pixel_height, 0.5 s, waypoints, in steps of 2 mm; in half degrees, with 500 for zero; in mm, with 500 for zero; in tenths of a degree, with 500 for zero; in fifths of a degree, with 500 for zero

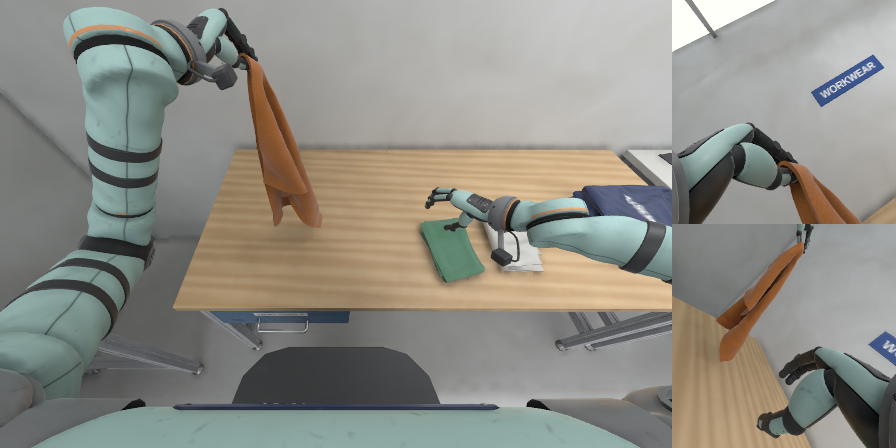R 229 427 343, -26 91 31, -58 -41 70, 50, tips 13 8 104, 18 70 105, 3 70 105. L -143 162 457, 33 71 62, 1 65 -76, 0, tips 13 -31 106, 19 -43 106, 4 -41 106. Base. Head 0 53. Camera 1531, 0 80 60, 100 0 0

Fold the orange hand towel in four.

R438213551500500500500t500500500i500500500m500499500 L250059684499500500500t502482493i497514494m500506497
